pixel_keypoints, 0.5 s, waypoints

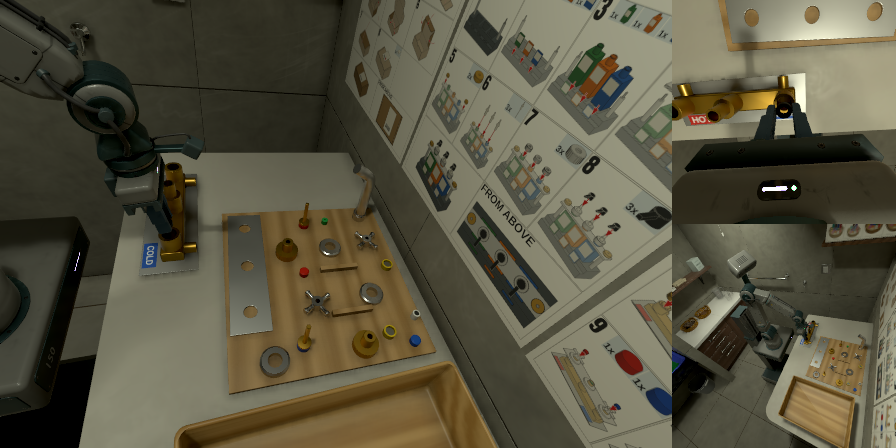R -300 -7 574, -5 66 75, 28 73 -62, 23. Base. Camera 1432, 19 -69 -70

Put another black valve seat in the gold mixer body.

R307423532332490521331514527 B500500500
